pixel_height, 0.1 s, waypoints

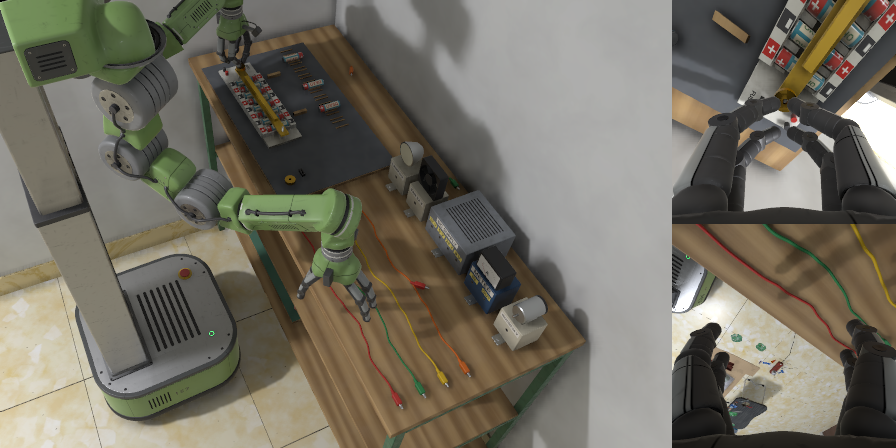R 71 1113 681, 6 99 -10, 92 -9 -38, 126, tips 18 -74 147, 18 74 147, -18 74 147, -18 -74 147. L -221 1129 1484, 0 100 1, -48 1 -88, 6, tips 18 11 146, 18 -12 147, -18 -11 146, -18 12 147. Base. Camera 1206, 5 78 62, 100 -6 0

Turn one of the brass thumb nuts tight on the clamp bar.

R336298092501500500500 L234062069500462500501t501499500i500500500m500500500r500500499 B500500500
